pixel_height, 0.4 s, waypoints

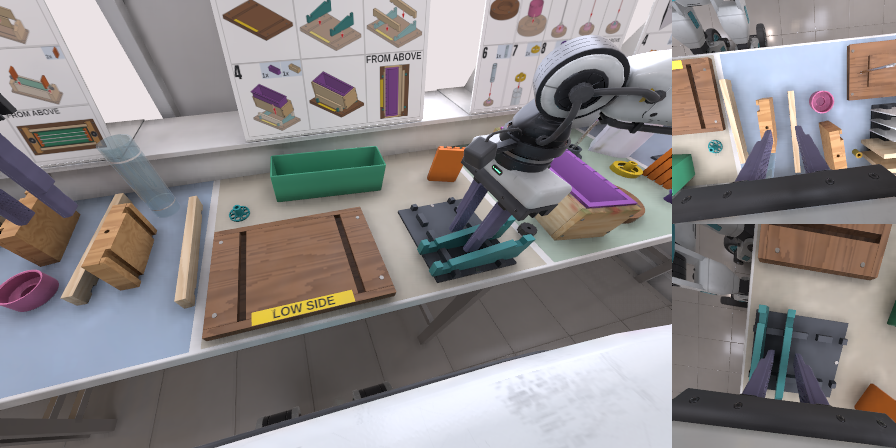R 238 345 262, 0 100 0, -24 0 97, 36. L -408 236 224, 0 100 0, -96 0 -28, 42. Base. Head -13 50. Camera 379, 0 77 64, 100 0 0

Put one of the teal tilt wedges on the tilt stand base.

R464234034500500500464 L041209143 B500500500 E501500
